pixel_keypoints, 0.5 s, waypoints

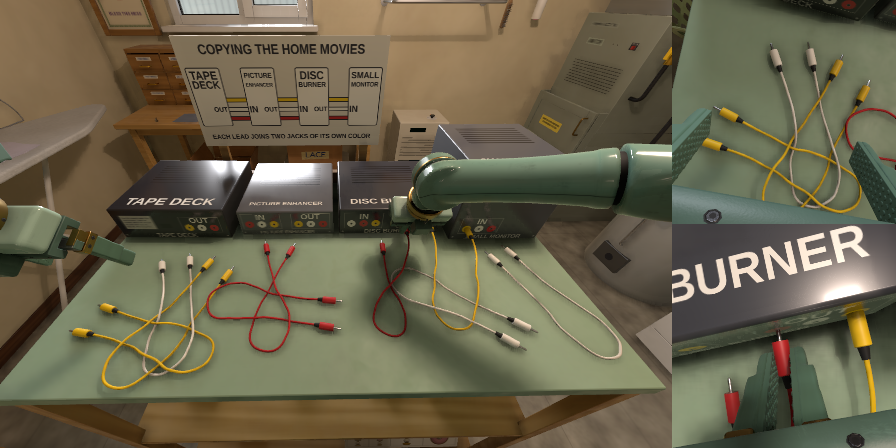R 168 10 604, 1 37 93, 100 -2 0, 12. L -366 48 372, 1 39 92, 100 0 -1, 110. Base. Head 0 41. Camera 452, 0 -75 -66

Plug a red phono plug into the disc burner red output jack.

R584466520565499518573498518 L146500503
